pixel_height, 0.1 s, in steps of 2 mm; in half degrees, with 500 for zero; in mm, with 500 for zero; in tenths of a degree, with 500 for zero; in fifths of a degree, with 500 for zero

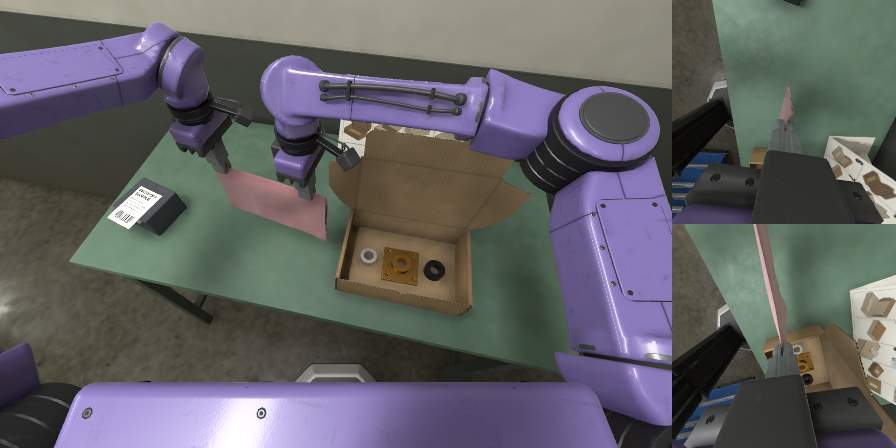R -56 437 341, 0 100 0, 35 0 94, 2. L -232 436 407, 0 100 0, 35 0 94, 2. Base. Head 0 58. Camera 1513, 0 85 52, 100 0 0

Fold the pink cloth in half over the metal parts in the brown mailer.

R307190539500501500499 L221164539500500500499 B476501438
